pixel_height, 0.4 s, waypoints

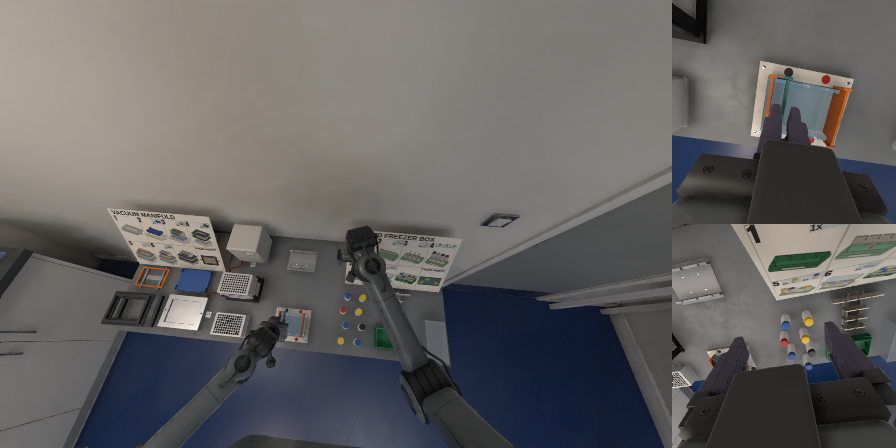R 67 775 234, 0 100 0, 100 0 -9, 94. L -217 955 43, 3 96 29, 100 0 -9, 11. Base. Camera 1039, 0 89 45, 100 0 0

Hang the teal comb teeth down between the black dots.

R354261264 L276322137500500500540
